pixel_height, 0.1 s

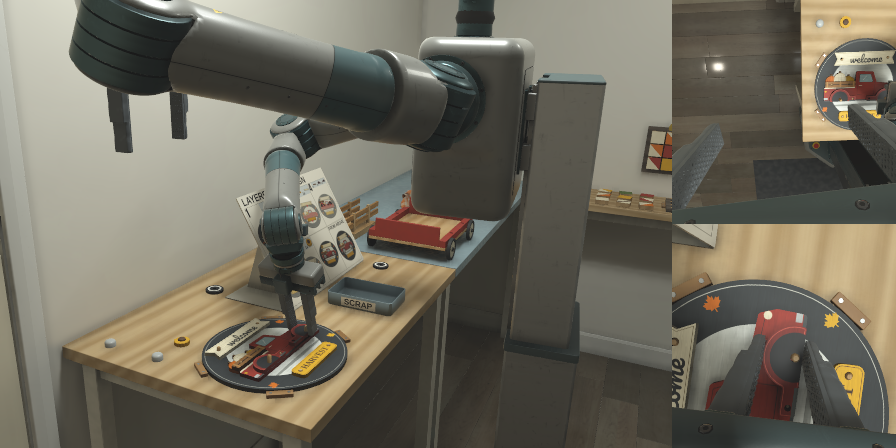R -61 598 1202, 14 95 28, 89 0 -46, 39. L -281 157 953, 0 100 0, 35 0 93, 128. Base. Camera 636, 1 29 96, 100 -2 0

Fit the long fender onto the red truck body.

R301326034500500500490 L152137479 B500500500
